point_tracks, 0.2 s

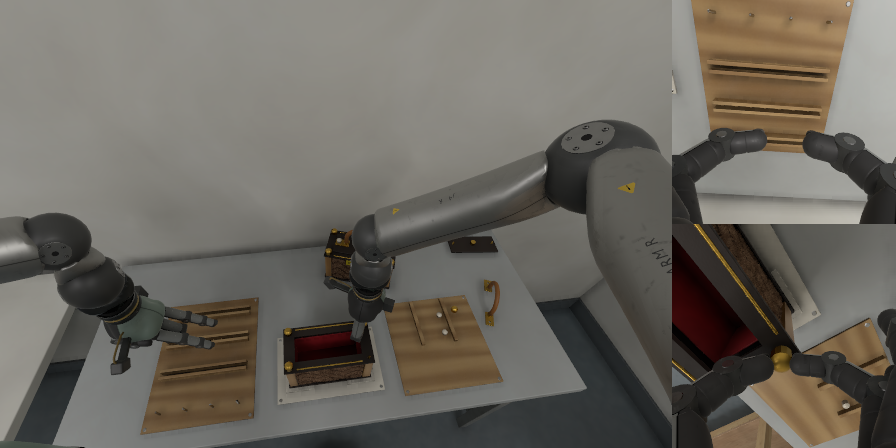R 63 230 726, 0 66 75, 36 -70 62, 11, tips 0 -17 130, 23 77 145, 0 12 131, -23 89 140. L -355 239 623, 0 66 75, -99 9 -9, 25, tips 0 23 129, 23 -102 129, 0 -20 130, -23 -102 129. Base. Camera 828, 0 -66 -75
0: (365.5, 295.6, 0.636)
1: (359.9, 326.4, 0.716)
2: (363.8, 314.7, 0.735)
3: (0.000, -0.017, 0.130)
4: (0.023, 0.077, 0.145)
5: (0.000, 0.012, 0.131)
6: (-0.023, 0.089, 0.140)
10: (130.3, 314.9, 0.533)
11: (148.1, 342.5, 0.621)
12: (171.2, 339.7, 0.625)
13: (0.000, 0.023, 0.129)
14: (0.023, -0.102, 0.129)
15: (0.000, -0.020, 0.130)
16: (-0.023, -0.102, 0.129)
base: (0.000, 0.000, 0.000)

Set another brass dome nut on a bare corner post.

0: (365.4, 296.1, 0.636)
1: (359.8, 324.4, 0.720)
2: (363.9, 317.5, 0.731)
3: (0.000, -0.011, 0.126)
5: (0.000, 0.003, 0.126)
6: (-0.023, 0.090, 0.140)
10: (130.1, 315.1, 0.533)
11: (147.9, 342.6, 0.621)
12: (171.0, 339.8, 0.625)
15: (0.000, -0.021, 0.130)
16: (-0.023, -0.102, 0.130)
